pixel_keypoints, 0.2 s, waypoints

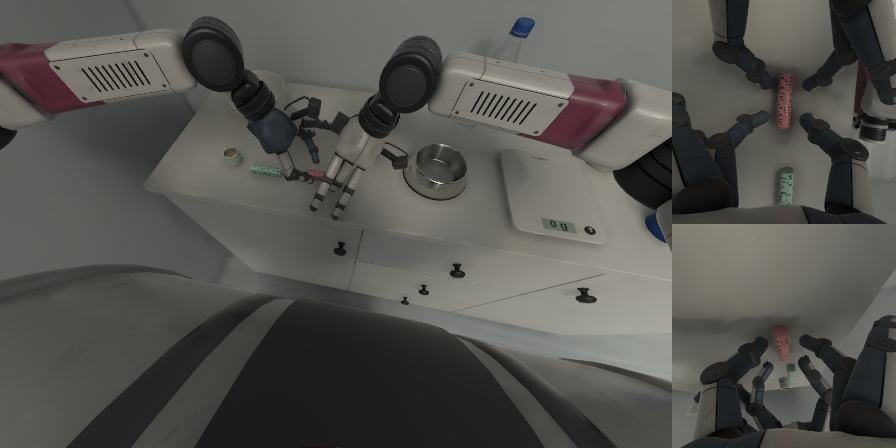R -4 -106 484, -44 38 81, -20 84 -50, 36, tips 0 -28 145, 23 100 132, 0 26 146, -23 103 129. L -54 -122 479, 46 45 77, -21 89 -40, 35, tips 0 28 144, 23 -103 129, 0 -25 147, -23 -99 132. Camera 404, 0 -46 -89

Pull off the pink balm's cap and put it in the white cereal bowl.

R527372510500415508494443508t500500500i500504496m500500500r500500500 L439358533471438525477405529t500501500i500500500m500499500r500496496
